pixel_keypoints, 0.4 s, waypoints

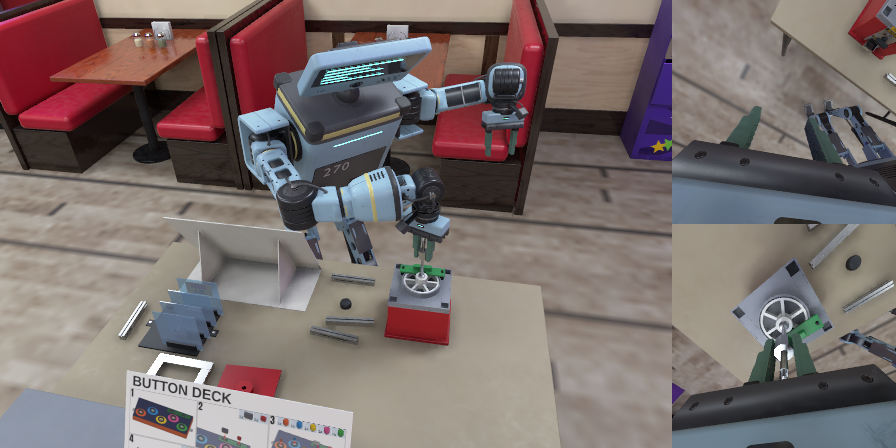R 227 79 1303, 5 81 59, -81 -31 50, 24. L 497 -221 1519, 6 90 44, -99 9 -5, 62. Base. Camera 1074, -5 -81 -58

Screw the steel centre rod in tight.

R588487500588546504582541497 L665331500 B500500500
